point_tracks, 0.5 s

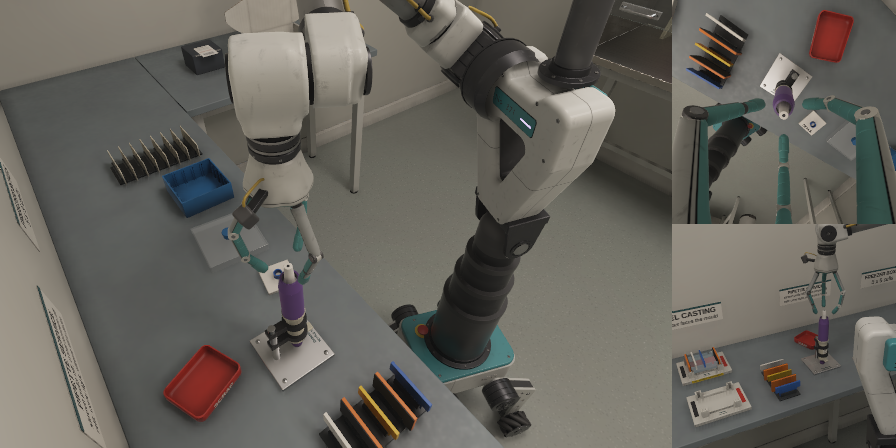R -72 57 618, -1 70 71, -65 -55 52, 58, tips 0 -35 200, 31 17 200, -31 17 200. Camera 732, 1 -70 -71
0: (280.0, 202.1, 0.533)
1: (302.6, 277.5, 0.598)
2: (271.6, 246.4, 0.639)
3: (0.000, -0.035, 0.200)
4: (0.031, 0.017, 0.200)
5: (-0.031, 0.017, 0.200)

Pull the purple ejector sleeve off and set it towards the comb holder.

0: (284.1, 237.3, 0.580)
1: (301.3, 300.1, 0.650)
2: (278.6, 276.4, 0.682)
3: (0.000, -0.030, 0.199)
4: (0.025, 0.014, 0.199)
5: (-0.025, 0.015, 0.199)
